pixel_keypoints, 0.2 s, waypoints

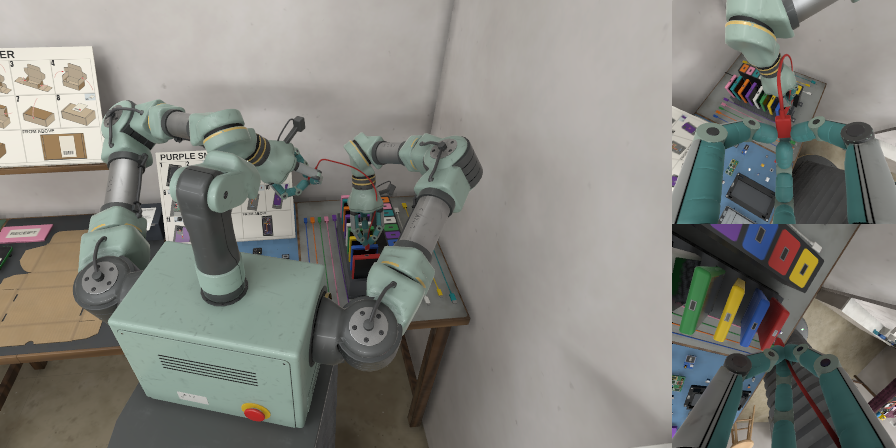R 84 39 1158, 9 90 43, 11 42 -90, 0, tips 0 -6 147, 6 3 148, -7 4 148. L -55 -93 949, 60 29 75, 76 10 -65, 12, tips 0 16 133, 13 -9 133, -9 -5 130. Base. Camera 1002, 2 -75 -66

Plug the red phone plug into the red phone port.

R528461504530521504531526504t500509495i486493491m515492490 L435402500477435504470435496t500496498i497505497m500500500
